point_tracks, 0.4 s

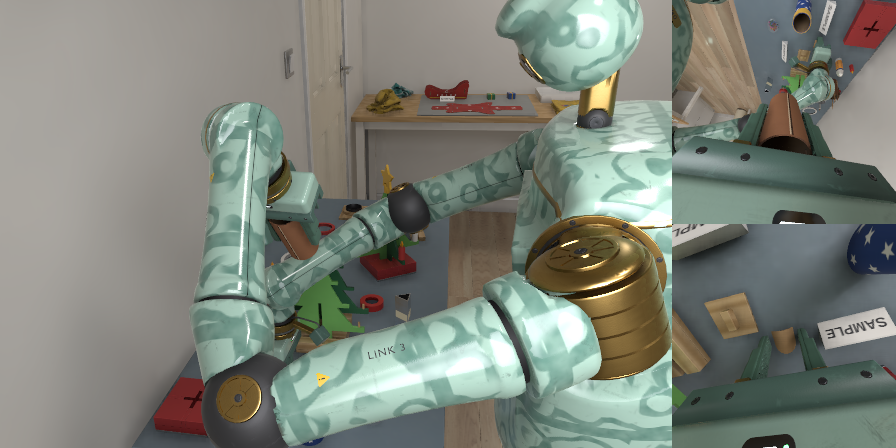R -96 301 1113, 5 91 41, -22 41 -89, 38. L -56 13 829, 23 52 82, -94 -9 32, 45. Base. Camera 1484, -4 -92 -40
0: (278.2, 329.9, 1.064)
1: (288.1, 373.6, 1.139)
2: (279.0, 393.7, 1.088)
10: (266.7, 182.8, 0.730)
11: (273.4, 229.9, 0.839)
12: (316.5, 234.4, 0.818)
base: (0.000, 0.000, 0.000)

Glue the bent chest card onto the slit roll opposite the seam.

0: (278.6, 328.8, 1.064)
1: (288.5, 372.6, 1.138)
2: (279.4, 392.6, 1.087)
10: (266.8, 182.6, 0.730)
11: (274.4, 229.9, 0.839)
12: (315.5, 234.2, 0.819)
